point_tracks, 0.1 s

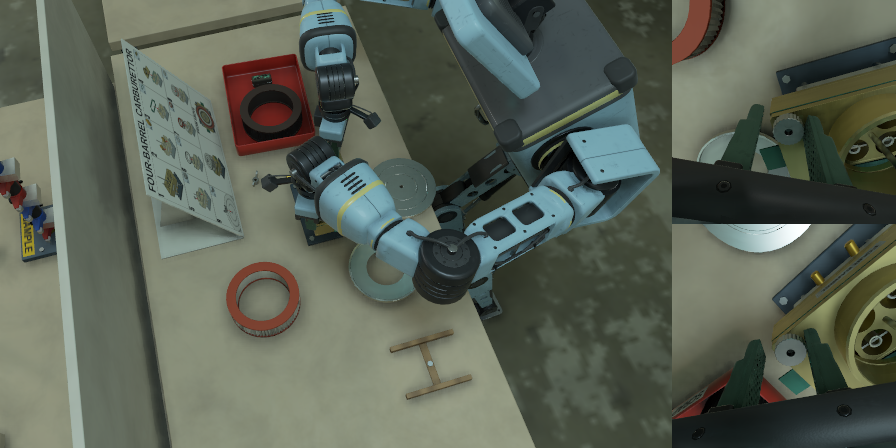R 2 -178 1358, 2 48 88, -21 86 -47, 37. L -46 -18 1270, -1 46 89, 22 -86 45, 37. Base. Camera 1236, -1 -48 -88
0: (334.8, 110.3, 1.252)
1: (338.4, 134.5, 1.371)
2: (333.1, 154.6, 1.345)
10: (311.8, 185.1, 1.163)
11: (316.2, 203.1, 1.283)
12: (309.9, 226.2, 1.257)
base: (0.000, 0.000, 0.000)

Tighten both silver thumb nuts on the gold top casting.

0: (326.8, 107.2, 1.255)
1: (328.9, 131.2, 1.374)
2: (327.4, 151.3, 1.348)
10: (319.6, 188.1, 1.160)
11: (322.1, 206.5, 1.279)
12: (320.1, 229.7, 1.252)
